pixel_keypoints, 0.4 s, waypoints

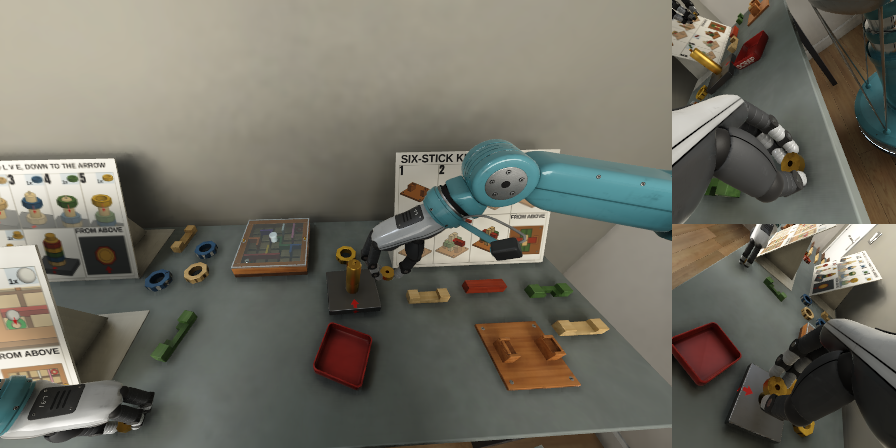R 93 84 409, 0 75 66, -99 -7 8, 18, tips 16 29 124, 24 63 126, 6 62 125. L -343 320 368, 0 75 66, -94 23 -26, 19, tips 16 -29 124, 24 -63 125, 7 -63 126. Base. Head -14 41. Camera 500, 0 -75 -66

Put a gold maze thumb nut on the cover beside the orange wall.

R556486523551562520538561517t501510497i499494498m500496499 L225762470275795482293785471t500492498i499503499m499505498 B500500500
